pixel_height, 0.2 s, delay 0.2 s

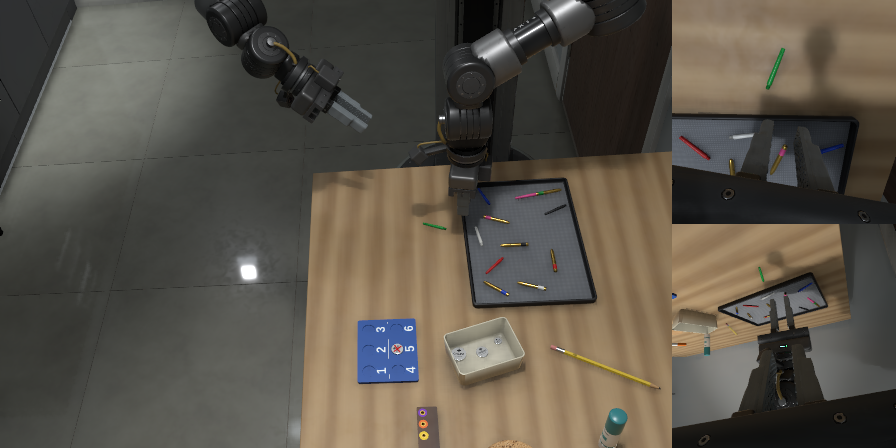R -46 903 1019, 76 57 -30, 32 7 95, 18. L 132 1054 942, 0 100 -1, 23 1 97, 22. Camera 1106, -8 75 65, 99 10 0

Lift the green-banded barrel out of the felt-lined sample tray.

R361120203574556471500 L511187052501472500500
